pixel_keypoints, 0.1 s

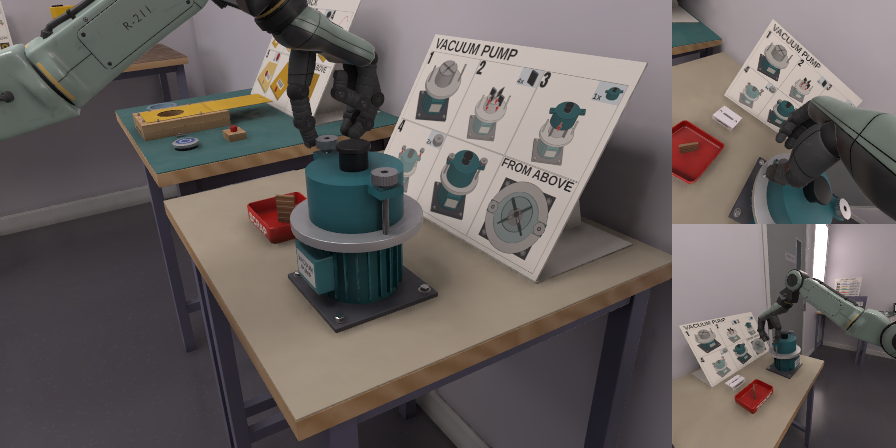R -1 -128 741, 6 90 44, 88 -25 40, 39, tips 22 21 149, 31 79 149, 8 79 149, -13 52 67. Base. Camera 405, -6 -90 -44

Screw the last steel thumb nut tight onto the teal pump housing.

R504217504495359508523351499t499510499i500500500m500500500r500499501 B500500500
